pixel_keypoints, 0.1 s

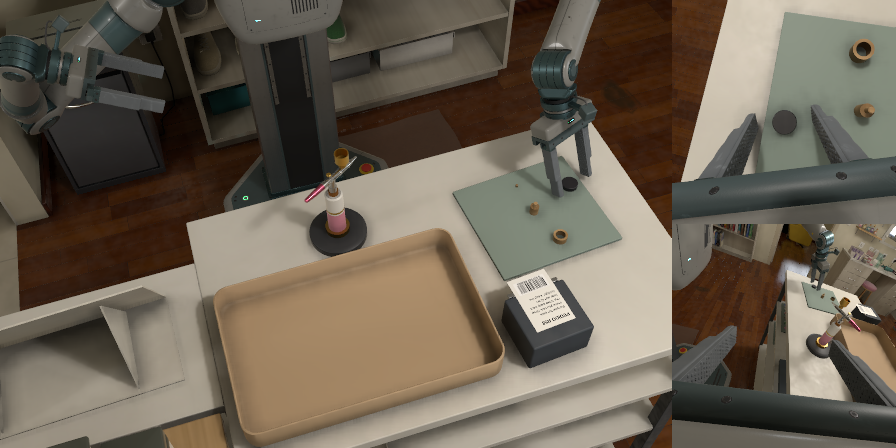R -351 -267 1535, 93 15 34, 18 62 -77, 128. L 491 -92 1630, 29 78 55, -79 52 -32, 74. Base. Camera 2189, -8 -60 -80

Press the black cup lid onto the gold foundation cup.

R259276500 L725362501717451501748417501 B500500500
